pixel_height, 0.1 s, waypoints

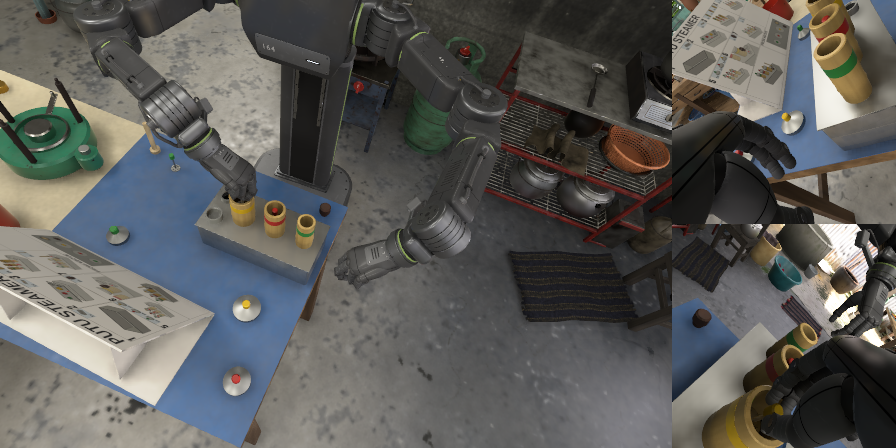R -105 629 447, 1 100 -5, 95 -3 -31, 6, tips 13 29 105, 20 48 105, 5 48 106, -8 36 49, -18 35 44. L 132 653 299, 0 100 0, 99 0 12, 32, tips 13 -17 105, 20 -62 105, 5 -62 105, -8 -34 56, -18 -33 50. Base. Camera 805, 12 84 52, 99 -14 0

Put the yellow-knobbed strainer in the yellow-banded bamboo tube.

R239192174500500500507t500497500i500503500m500503500l500500500 L357272152500500500499t500500499i500500500m499500500r500500500l500500500 B500500500
